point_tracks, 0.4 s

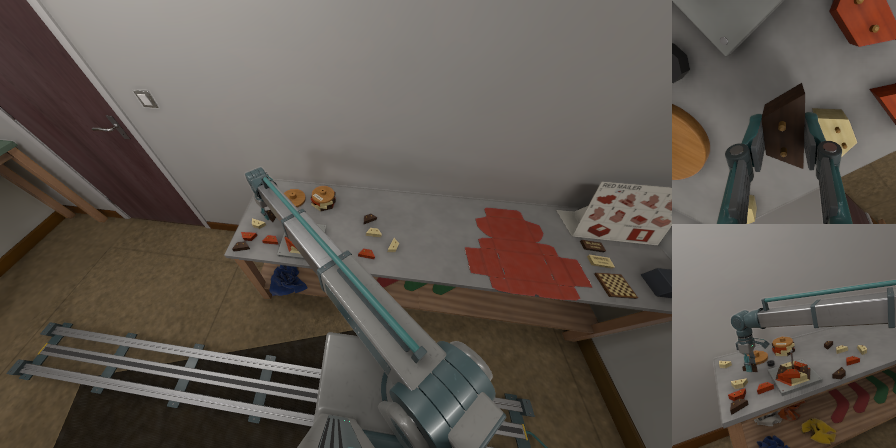R -315 -47 1076, 0 60 80, -71 57 -42, 32. Base. Camera 899, 0 -60 -80
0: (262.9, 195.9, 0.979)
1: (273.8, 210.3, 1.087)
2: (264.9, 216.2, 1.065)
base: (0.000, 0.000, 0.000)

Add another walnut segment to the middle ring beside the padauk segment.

0: (278.8, 206.8, 0.912)
1: (286.4, 224.3, 1.008)
2: (281.9, 224.4, 1.008)
